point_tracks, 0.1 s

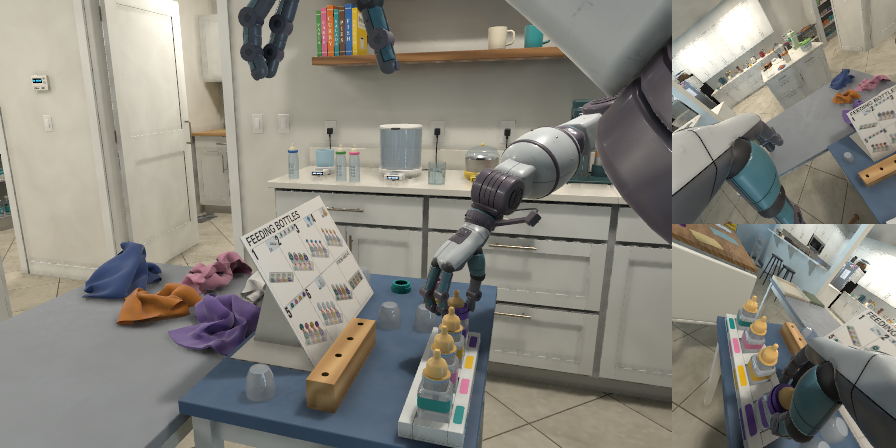R 245 167 1051, 3 97 24, -89 13 -43, 46, tips 21 23 153, 30 90 154, 5 90 154. L -13 -182 574, 2 97 25, 96 5 -28, 119, tips 22 14 152, 30 -130 154, 6 -130 154. Base. Camera 535, -2 -97 -25
0: (457.3, 248.8, 1.022)
1: (468.2, 302.1, 1.065)
2: (442.3, 308.7, 1.036)
3: (0.021, 0.023, 0.153)
4: (0.030, 0.090, 0.154)
5: (0.005, 0.090, 0.154)
10: (320.2, -60.1, 0.544)
11: (384.7, 57.0, 0.554)
12: (265.6, 61.5, 0.594)
13: (0.022, 0.014, 0.152)
14: (0.030, -0.130, 0.154)
15: (0.006, -0.130, 0.154)
base: (0.000, 0.000, 0.000)

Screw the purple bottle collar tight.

0: (456.4, 249.4, 1.021)
1: (466.6, 304.6, 1.055)
2: (442.7, 307.1, 1.047)
3: (0.023, 0.045, 0.148)
4: (0.029, 0.075, 0.151)
5: (0.006, 0.083, 0.152)
10: (319.9, -59.8, 0.544)
11: (384.4, 57.2, 0.555)
12: (265.4, 61.7, 0.594)
